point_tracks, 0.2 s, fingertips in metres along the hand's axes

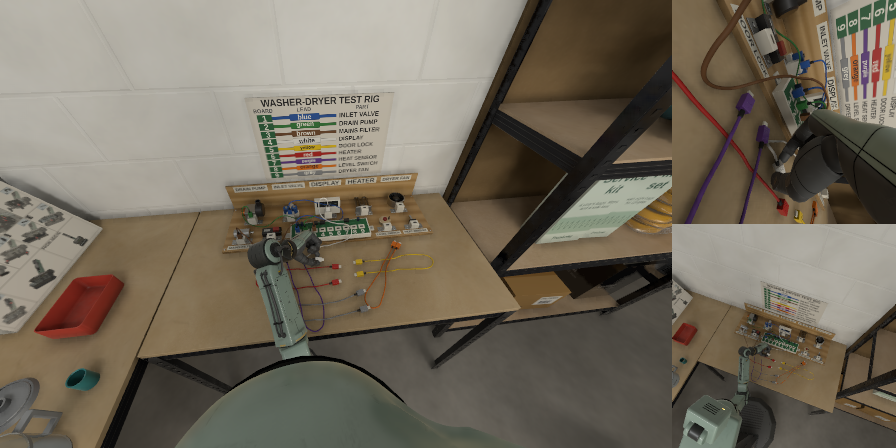R -71 123 820, 58 55 60, -3 -72 69, 7, tips 20 37 148, 21 75 149, 7 53 89, -13 48 79. Base. Head -17 46. Camera 1516, 0 -70 -72
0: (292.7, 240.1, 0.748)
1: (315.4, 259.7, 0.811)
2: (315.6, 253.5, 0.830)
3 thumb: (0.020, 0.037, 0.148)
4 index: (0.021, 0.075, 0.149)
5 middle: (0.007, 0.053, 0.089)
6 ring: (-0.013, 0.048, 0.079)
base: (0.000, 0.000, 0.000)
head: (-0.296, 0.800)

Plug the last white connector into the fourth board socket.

0: (292.7, 240.1, 0.748)
1: (315.4, 259.8, 0.811)
2: (315.6, 253.4, 0.830)
3 thumb: (0.020, 0.037, 0.149)
4 index: (0.021, 0.074, 0.150)
5 middle: (0.007, 0.053, 0.090)
6 ring: (-0.013, 0.049, 0.080)
